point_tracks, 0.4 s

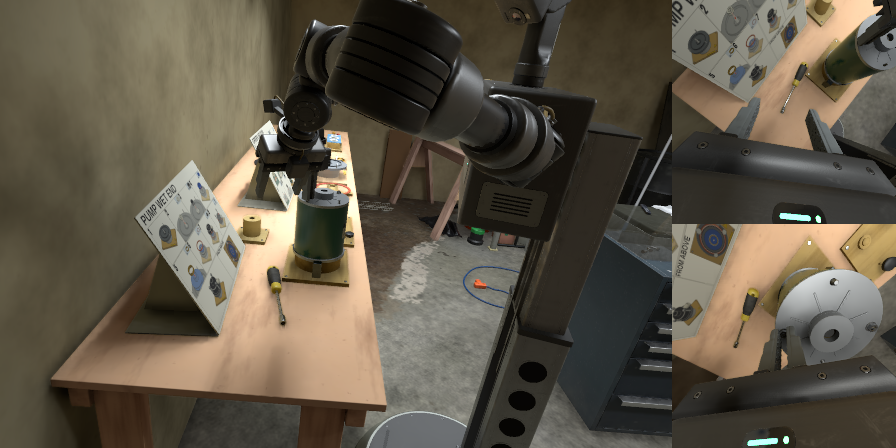R -73 -77 1074, -10 92 39, 58 -26 77, 9. L -110 -68 790, -33 60 73, 87 -10 47, 65. Base. Camera 575, 10 -92 -39
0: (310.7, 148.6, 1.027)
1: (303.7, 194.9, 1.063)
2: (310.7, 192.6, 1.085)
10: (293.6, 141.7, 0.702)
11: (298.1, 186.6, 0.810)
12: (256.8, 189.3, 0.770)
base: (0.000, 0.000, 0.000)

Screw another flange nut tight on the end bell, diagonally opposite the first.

0: (310.7, 148.7, 1.028)
1: (302.1, 193.3, 1.074)
2: (312.1, 194.4, 1.074)
10: (293.2, 141.8, 0.702)
11: (297.7, 186.6, 0.810)
12: (256.4, 189.4, 0.770)
